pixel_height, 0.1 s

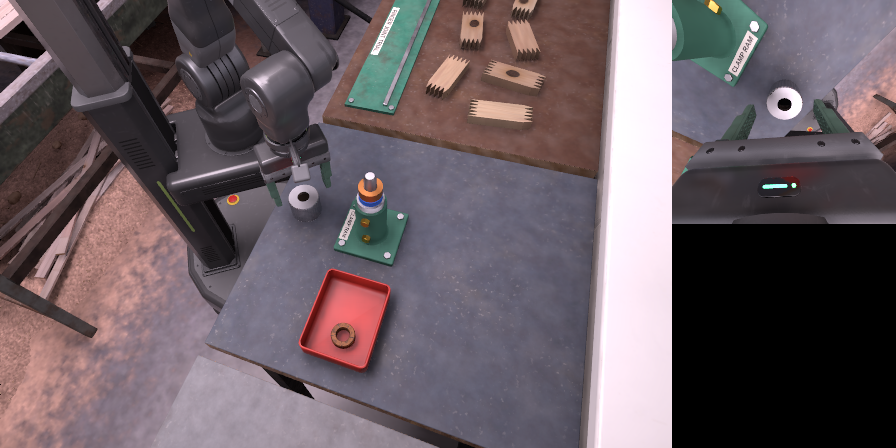R -115 607 455, 0 100 -1, -93 0 -38, 84. Camera 674, -7 85 53, 100 9 0

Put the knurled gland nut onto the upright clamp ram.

R301191057500500500492
